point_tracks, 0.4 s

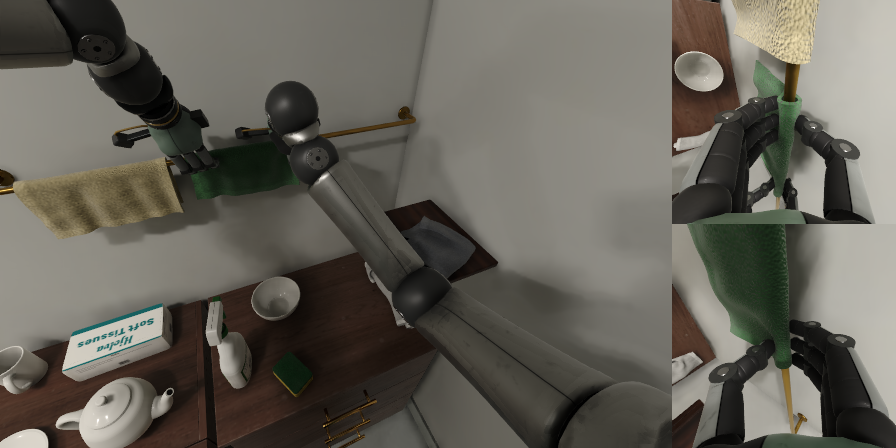R -111 -190 629, -20 -10 97, -21 -97 -15, 15, tips 0 -19 145, 23 13 148, 0 14 148, -23 14 148. L -283 -141 579, -6 23 97, -30 -93 20, 15, tips 0 20 146, 23 -12 148, 0 -12 148, -23 -11 148. Base. Head -8 42. Camera 810, 0 -74 -67
0: (288.3, 127.6, 0.512)
1: (288.2, 147.5, 0.632)
2: (284.6, 132.2, 0.627)
3: (0.000, -0.019, 0.145)
4: (0.023, 0.013, 0.148)
5: (0.000, 0.014, 0.148)
6: (-0.023, 0.014, 0.148)
10: (171.3, 122.8, 0.463)
11: (198.9, 148.8, 0.583)
12: (202.3, 163.3, 0.576)
13: (0.000, 0.020, 0.146)
14: (0.023, -0.012, 0.148)
15: (0.000, -0.012, 0.148)
16: (-0.023, -0.011, 0.148)
base: (0.000, 0.000, 0.000)
head: (-0.140, 0.732)

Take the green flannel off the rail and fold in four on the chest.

0: (289.5, 126.7, 0.502)
1: (288.4, 143.9, 0.620)
2: (286.3, 134.9, 0.617)
3: (0.000, -0.007, 0.141)
4: (0.023, 0.005, 0.144)
5: (0.000, 0.004, 0.145)
6: (-0.023, 0.004, 0.145)
10: (168.8, 117.8, 0.452)
11: (198.0, 148.0, 0.571)
12: (200.1, 156.7, 0.567)
13: (0.000, 0.006, 0.141)
14: (0.023, -0.003, 0.144)
15: (0.000, -0.002, 0.145)
16: (-0.023, -0.002, 0.145)
